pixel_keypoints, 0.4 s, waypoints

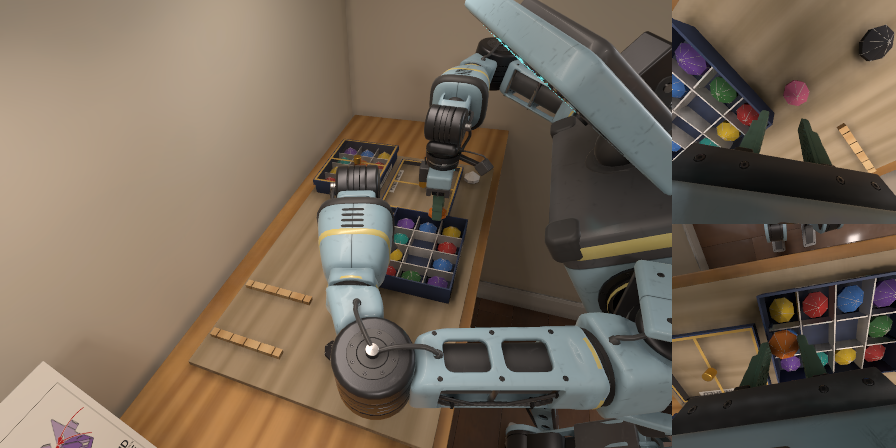R 230 -35 935, 9 75 65, -31 64 -70, 38. L 56 94 831, 9 75 65, -96 25 -15, 42. Base. Camera 693, -9 -76 -65

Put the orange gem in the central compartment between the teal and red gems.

R591431468590488468585510472 L499508509489579509518568507 B500500500
